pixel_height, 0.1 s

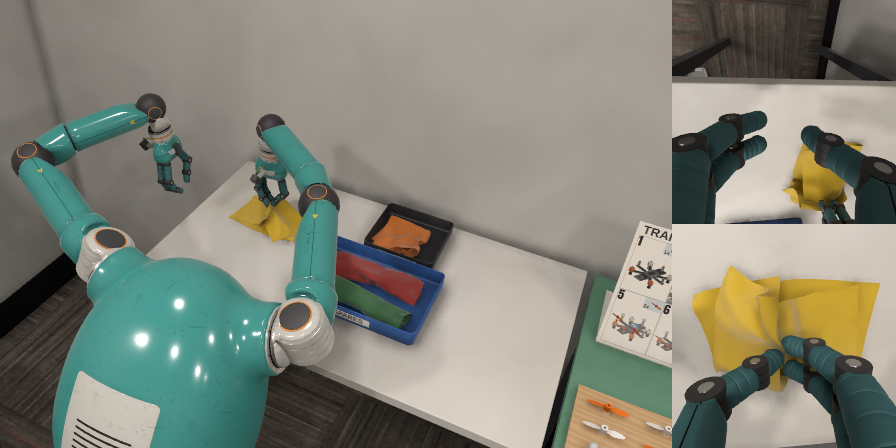R -126 1086 1410, -1 100 4, -88 -3 47, 0, tips 0 -9 145, 12 6 148, -12 6 148. L -369 1042 1414, 21 98 3, 43 -11 90, 28, tips 0 23 145, 12 -22 147, -12 -22 147. Base. Camera 1163, 3 64 77, 100 -5 0

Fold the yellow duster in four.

R271196087501500499501t500526484i500477487m500477487 L180182121500500500501t500500500i500500500m500500500
